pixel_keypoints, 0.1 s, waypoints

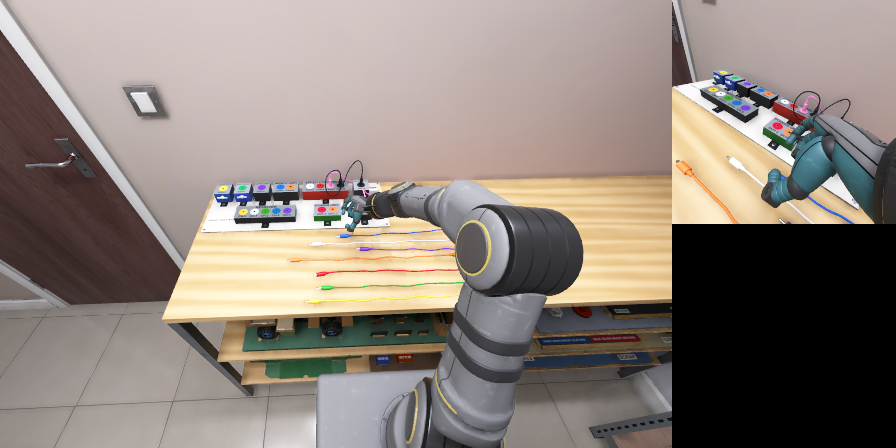R 22 -7 747, -51 65 56, -19 -72 67, 24, tips 13 14 91, 13 65 91, 6 37 62. Base. Camera 645, 0 -68 -73

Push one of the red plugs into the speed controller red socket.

R532448502510504498505484506t500499500i500500500m499500499 B467512500
